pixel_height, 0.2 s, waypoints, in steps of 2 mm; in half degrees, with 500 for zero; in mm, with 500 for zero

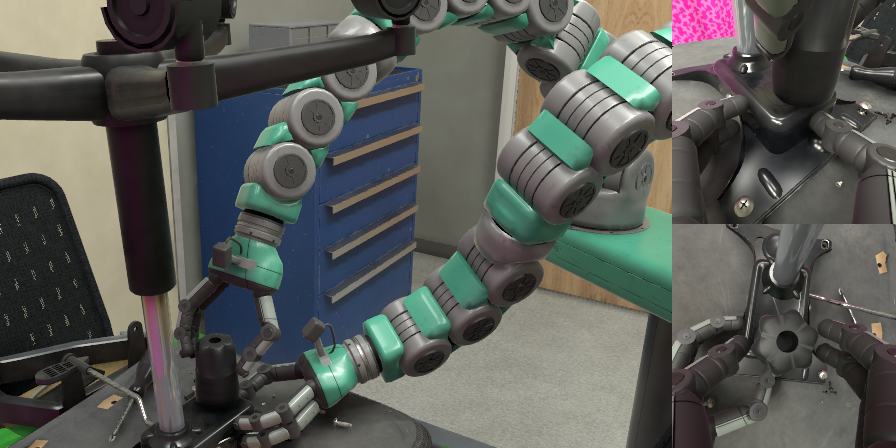R -140 444 782, -30 86 -42, -92 -13 38, 56, tips 0 -38 145, 12 36 147, -12 36 147. L -110 518 773, -91 29 -29, -31 0 95, 55, tips 0 30 145, 12 -38 146, -12 -46 146. Camera 1281, 0 33 94, 100 -1 0

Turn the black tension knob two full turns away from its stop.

R215353419500466500501t500500500i500500500m500500500 L242409381500500500486t500499500i500504500m500506500
